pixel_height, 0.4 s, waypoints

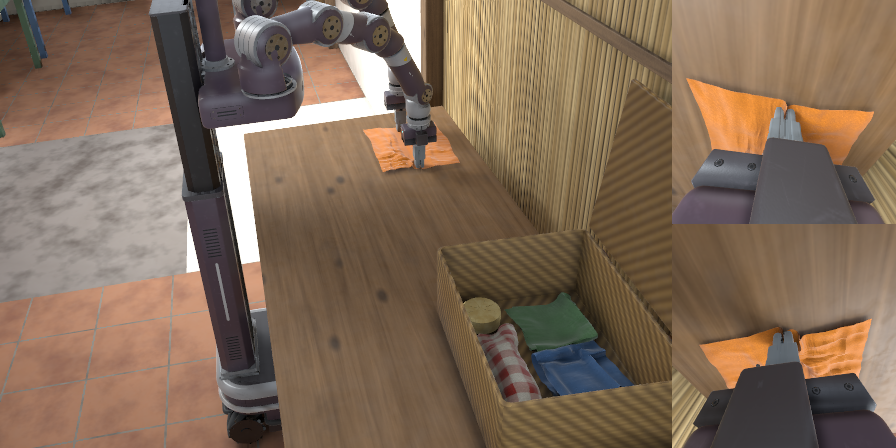R 173 997 1844, 0 100 1, -99 0 -13, 2. L 137 997 2097, 0 100 0, 99 1 12, 3. Base. Camera 1011, -4 54 84, 100 8 0

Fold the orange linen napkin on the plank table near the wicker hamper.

R417151049499500501498 L398117047500500502502 B500500500
